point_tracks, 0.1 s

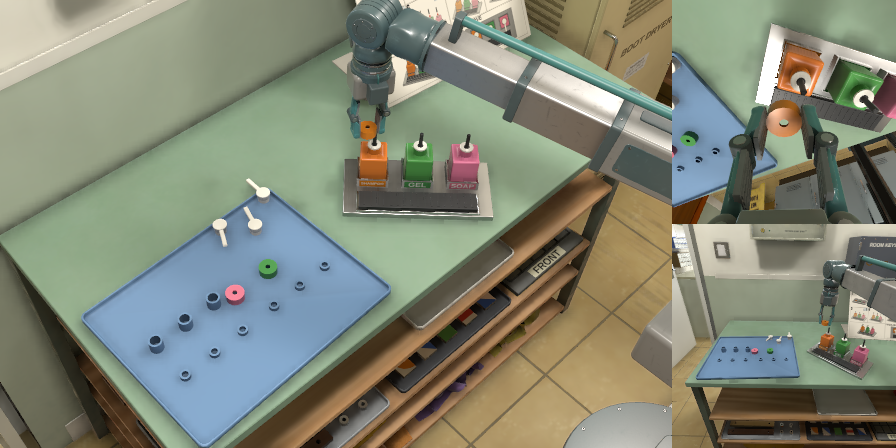R 56 -173 1461, -2 64 77, 96 -20 19, 31. Base. Camera 1184, 1 -63 -77
0: (370.1, 71.9, 1.368)
1: (352.8, 127.4, 1.456)
2: (380.6, 122.1, 1.466)
base: (0.000, 0.000, 0.000)

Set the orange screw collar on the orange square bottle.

0: (377.9, 68.3, 1.388)
1: (363.7, 123.4, 1.476)
2: (385.4, 117.9, 1.485)
